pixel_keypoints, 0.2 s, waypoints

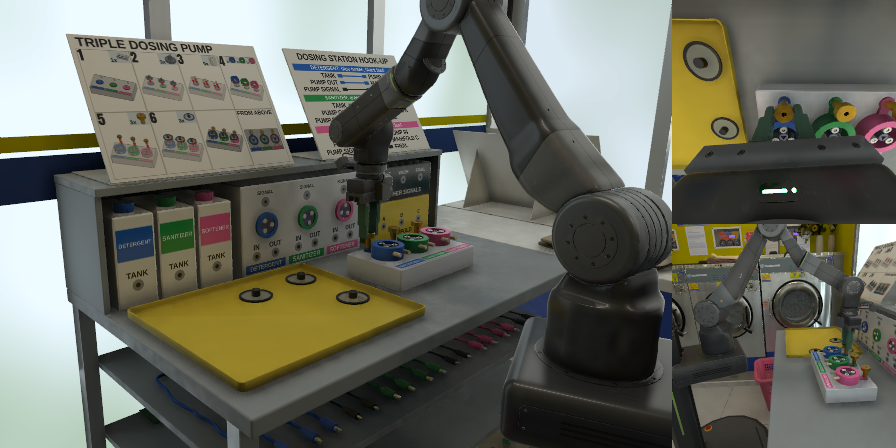R 73 16 1277, -2 97 24, 64 -17 75, 27. Base. Camera 418, 1 -97 -24

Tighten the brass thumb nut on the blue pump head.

R533431500523514495540506504 B500500500
